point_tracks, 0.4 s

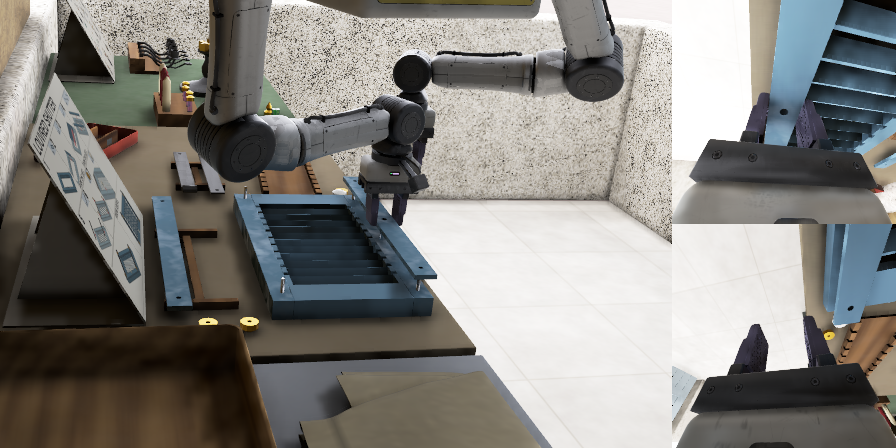R 131 -127 1742, -9 93 36, -97 0 -24, 46. L 85 -14 1557, -9 93 36, -97 0 -24, 35. Base. Camera 1412, 9 -93 -36
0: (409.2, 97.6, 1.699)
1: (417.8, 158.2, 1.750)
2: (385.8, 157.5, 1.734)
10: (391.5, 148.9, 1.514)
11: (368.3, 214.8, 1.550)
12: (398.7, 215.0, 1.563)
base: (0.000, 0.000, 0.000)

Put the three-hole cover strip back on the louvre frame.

0: (409.3, 97.6, 1.699)
1: (417.9, 158.2, 1.750)
2: (385.8, 157.5, 1.734)
10: (391.4, 150.2, 1.515)
11: (378.0, 216.1, 1.555)
12: (389.0, 216.1, 1.560)
